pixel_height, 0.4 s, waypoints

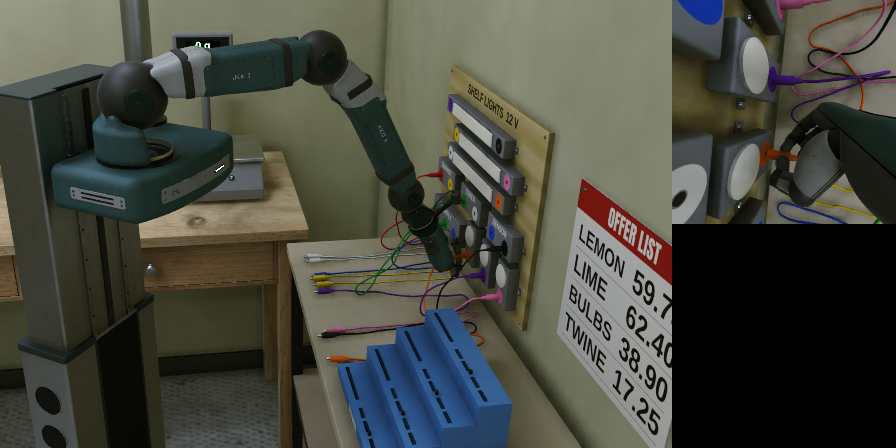R 296 763 1546, 58 42 69, 5 83 -55, 0, tips 17 36 106, 18 58 109, 6 46 62. Base. Camera 854, 1 41 91, 100 -2 0

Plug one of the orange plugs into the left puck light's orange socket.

R464254093500500499499t504520487i505478483m500500500 B500500500
